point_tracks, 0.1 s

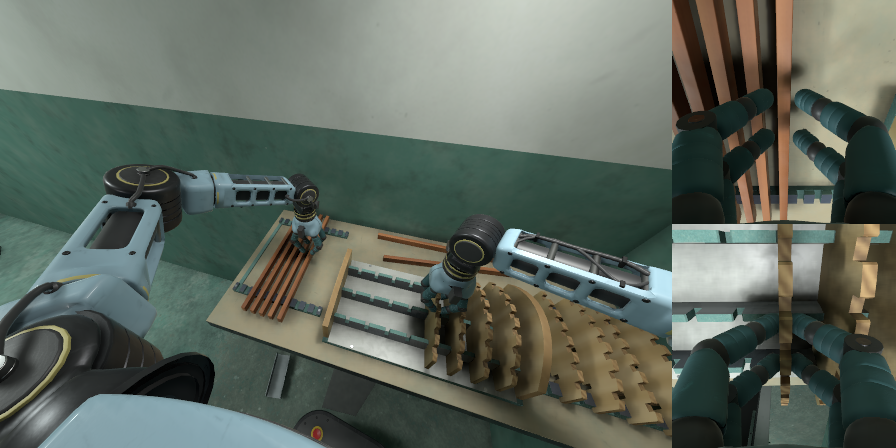R 241 183 530, 3 71 70, 96 17 -21, 2, tips 19 -8 130, 19 10 131, -19 10 131, -19 -8 130. L -84 72 725, 1 71 70, 96 20 -21, 15, tips 19 15 131, 19 -16 131, -19 -16 131, -19 16 131. Base. Camera 620, 0 -71 -70
0: (454.4, 272.2, 0.446)
1: (431.9, 299.4, 0.532)
2: (441.8, 301.7, 0.527)
3: (0.019, -0.008, 0.130)
4: (0.019, 0.010, 0.131)
5: (-0.019, 0.010, 0.131)
6: (-0.019, -0.008, 0.130)
10: (305.2, 218.2, 0.640)
11: (314.0, 246.4, 0.721)
12: (303.9, 244.0, 0.728)
13: (0.019, 0.015, 0.131)
14: (0.019, -0.016, 0.131)
15: (-0.019, -0.016, 0.131)
16: (-0.019, 0.016, 0.131)
base: (0.000, 0.000, 0.000)

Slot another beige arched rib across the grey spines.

0: (454.2, 272.9, 0.447)
1: (431.6, 300.0, 0.534)
2: (441.9, 302.4, 0.529)
3: (0.019, -0.010, 0.130)
4: (0.019, 0.013, 0.131)
5: (-0.019, 0.012, 0.131)
6: (-0.019, -0.011, 0.130)
10: (305.3, 218.1, 0.641)
11: (314.0, 246.3, 0.721)
12: (304.0, 244.0, 0.728)
